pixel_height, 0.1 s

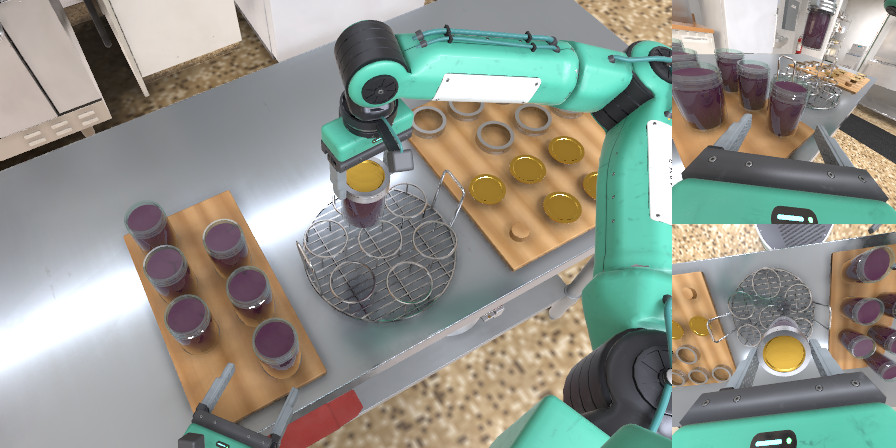R 27 642 463, -1 100 -1, -85 -1 -53, 73. L -129 815 218, 35 24 91, 93 0 -36, 92. Base. Camera 882, -2 86 52, 100 2 0

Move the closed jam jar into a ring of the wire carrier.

R388153241501489499490 L259384067500500500500 B500500500
